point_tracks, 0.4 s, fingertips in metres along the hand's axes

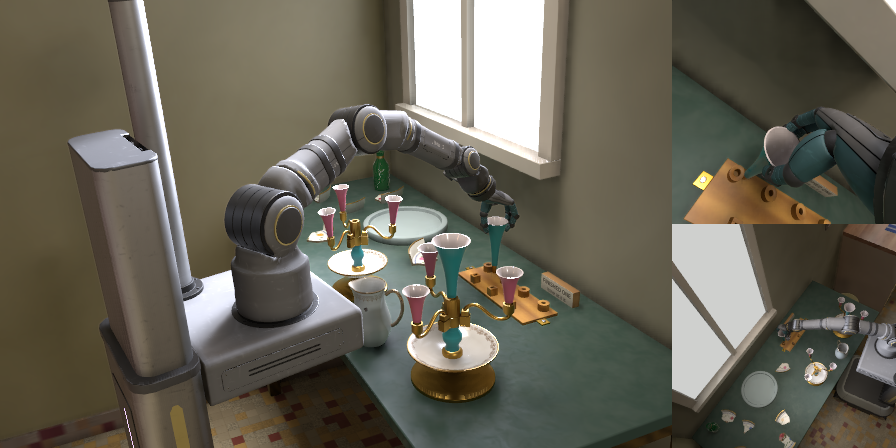R 372 7 1580, 4 87 50, 96 -17 22, 35, tips 13 15 104, 20 64 105, 5 62 105. Base. Camera 761, -7 -92 -38
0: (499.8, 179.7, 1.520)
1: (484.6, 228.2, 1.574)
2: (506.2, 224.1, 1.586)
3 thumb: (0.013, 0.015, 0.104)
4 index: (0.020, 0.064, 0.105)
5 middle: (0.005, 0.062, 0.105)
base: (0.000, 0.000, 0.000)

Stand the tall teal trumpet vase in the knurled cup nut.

0: (499.6, 169.9, 1.510)
1: (487.4, 218.2, 1.567)
2: (503.2, 215.2, 1.575)
3 thumb: (0.014, 0.024, 0.103)
4 index: (0.019, 0.058, 0.104)
5 middle: (0.005, 0.056, 0.103)
